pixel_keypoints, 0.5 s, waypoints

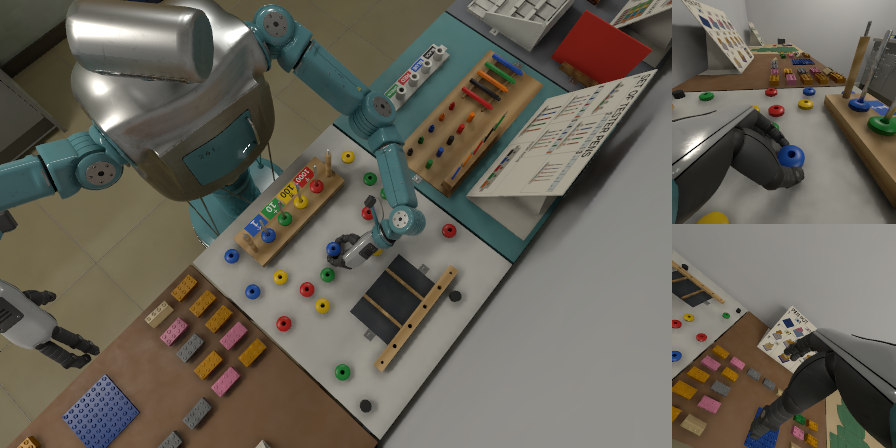R -420 158 644, -1 30 95, 68 70 -22, 96, tips 15 -12 123, 21 106 124, 4 106 125. L -3 68 1077, -58 -3 81, 44 -85 28, 21, tips 16 -21 124, 16 -70 125, 6 -43 71. Base. Camera 1882, 1 -31 -95

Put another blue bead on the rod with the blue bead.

R177638500215607500254690500 L516531433488519438484532441t500497500i501504499m500500497 B500500500
